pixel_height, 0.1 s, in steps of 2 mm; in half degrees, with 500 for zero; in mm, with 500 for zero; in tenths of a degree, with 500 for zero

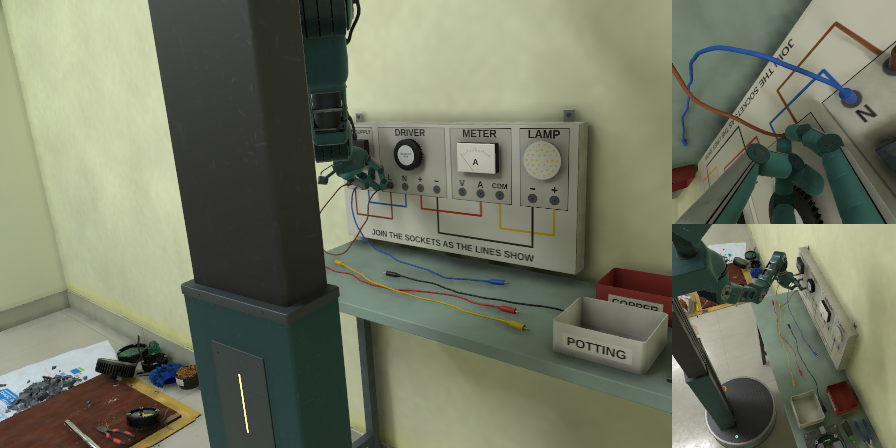R 84 317 1491, 60 71 36, 38 -65 66, 17, tips 0 29 106, 9 5 154, -9 5 154. Base. Camera 1357, -2 26 96, 100 9 0

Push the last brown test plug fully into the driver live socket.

R378186520500500500514t500500500i510506499m490506499 B500500500
